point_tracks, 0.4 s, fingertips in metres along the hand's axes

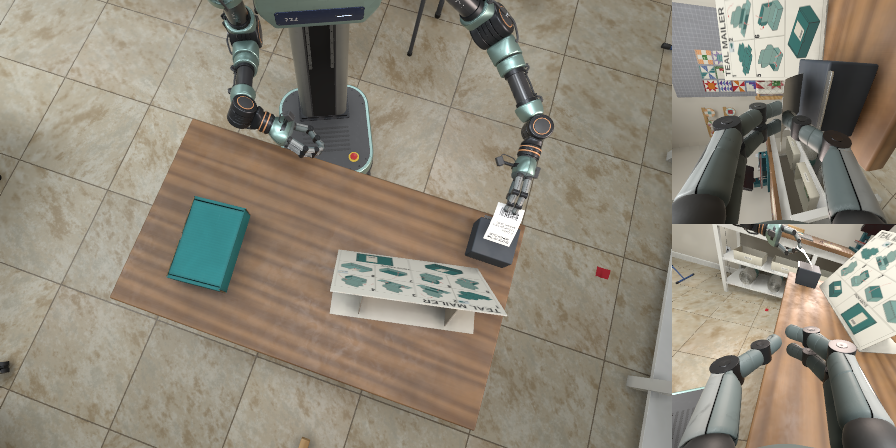R -51 -225 1286, 89 36 28, -19 85 -49, 4, tips 0 -11 145, 12 10 146, -12 10 146. L 489 -44 1240, -33 95 -2, 8 5 100, 0, tips 0 5 145, 12 -8 146, -12 -8 146. Base. Camera 1327, -1 -24 -97
0: (279.2, 128.2, 1.253)
1: (318.3, 142.4, 1.292)
2: (316.6, 148.7, 1.280)
3 thumb: (0.000, -0.011, 0.145)
4 index: (0.012, 0.010, 0.146)
5 middle: (-0.012, 0.010, 0.146)
10: (523.3, 166.7, 1.242)
11: (508.5, 207.5, 1.250)
12: (510.8, 206.9, 1.230)
13 thumb: (0.000, 0.005, 0.145)
14 index: (0.012, -0.008, 0.146)
15 middle: (-0.012, -0.008, 0.146)
base: (0.000, 0.000, 0.000)

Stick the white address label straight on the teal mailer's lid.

0: (279.2, 128.4, 1.253)
1: (318.3, 142.6, 1.292)
2: (316.6, 148.9, 1.280)
4 index: (0.012, 0.009, 0.146)
10: (525.4, 165.2, 1.228)
11: (510.5, 206.4, 1.235)
12: (512.8, 205.7, 1.215)
13 thumb: (0.000, -0.004, 0.140)
14 index: (0.012, -0.002, 0.143)
15 middle: (-0.012, -0.001, 0.143)
